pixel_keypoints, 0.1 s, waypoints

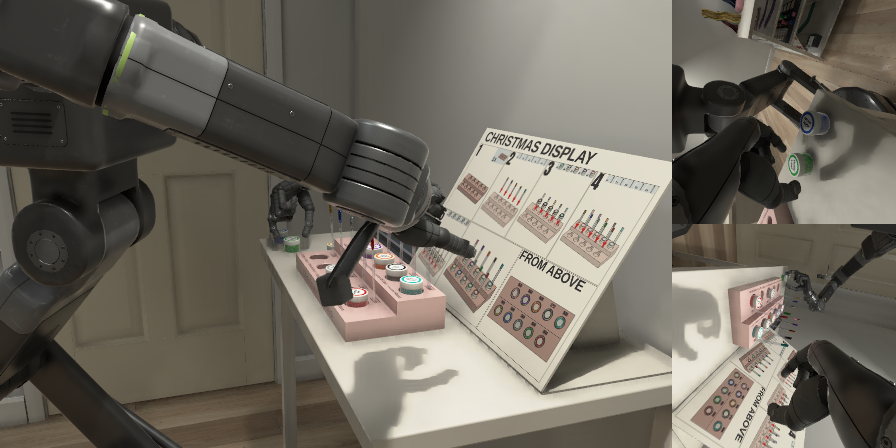R 127 21 641, 77 37 52, -46 -24 86, 25, tips 15 19 125, 15 74 126, 6 44 74, -10 41 66, -21 39 60. L -94 17 1178, 6 96 -28, 99 -3 10, 28, tips 14 -17 124, 15 -76 125, 6 -43 74, -10 -40 66, -22 -39 59. Base. Camera 367, 0 -96 -26

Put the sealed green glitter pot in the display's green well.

R532465500622534503599520497t500500500m500500499r500500500l501500498 L452438503465518503445519503t501497499i500503500m500500500r500500500l500500500 B500500500
